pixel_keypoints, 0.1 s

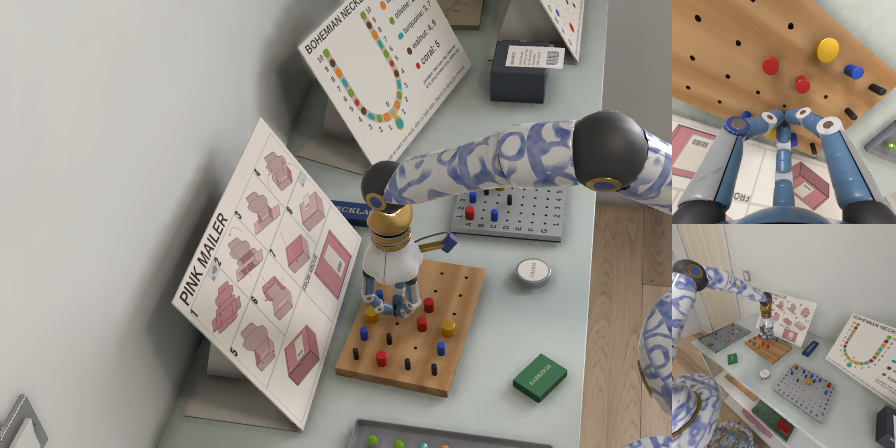R 95 130 1536, 9 73 68, -31 67 -67, 4, tips 0 -9 146, 8 5 146, -10 5 146. Camera 2017, -10 -73 -67

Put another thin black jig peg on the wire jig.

R560513496566587495563600497t500510495i487493492m513493492
